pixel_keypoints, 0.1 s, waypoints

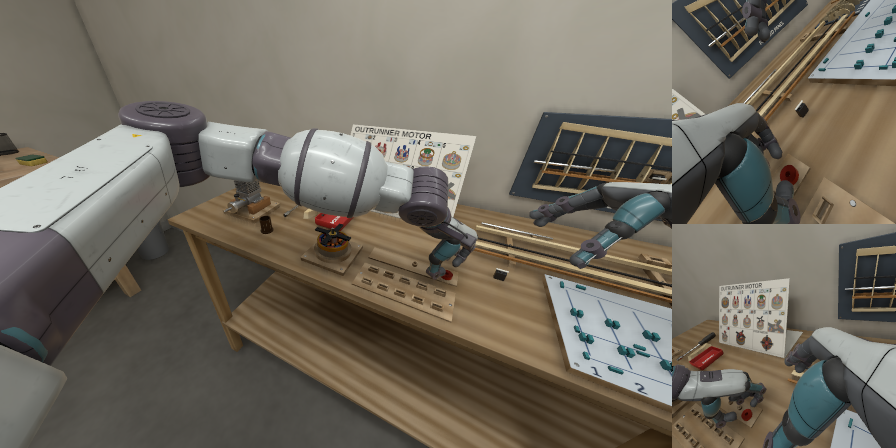R 413 18 445, -66 54 52, 24 -51 83, 119, tips 21 -14 152, 30 130 154, 6 130 154. L 270 111 588, 2 83 55, -85 31 -43, 21, tips 24 -29 133, 25 -87 135, 9 -54 92. Base. Head 29 32. Camera 432, 0 -84 -54

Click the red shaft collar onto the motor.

R806455498743548501703486500t500500500i500500500m500500500 L620514514t500500501i500500500m500500500 B500500500 E495500
